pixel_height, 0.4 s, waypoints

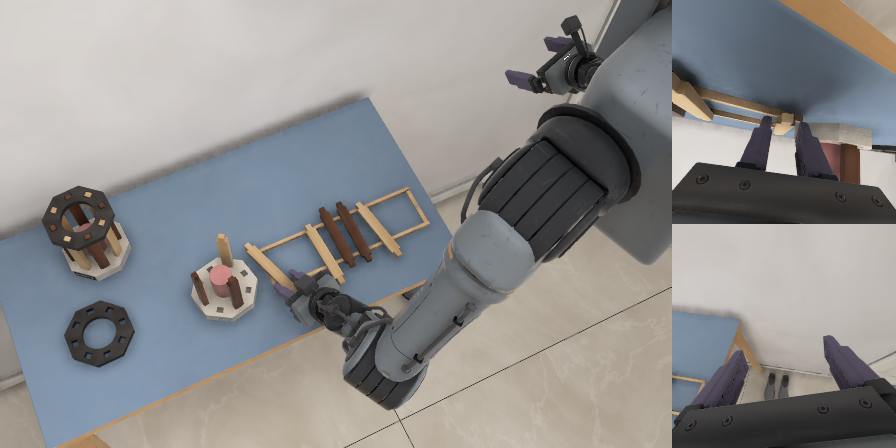R 396 1206 950, -44 62 65, 75 -15 65, 94. L -69 1463 595, -55 62 56, -71 0 -70, 32. Base. Camera 1493, 2 90 45, 100 -2 0

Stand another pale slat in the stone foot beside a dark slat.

L287283030500500500468 B500500500
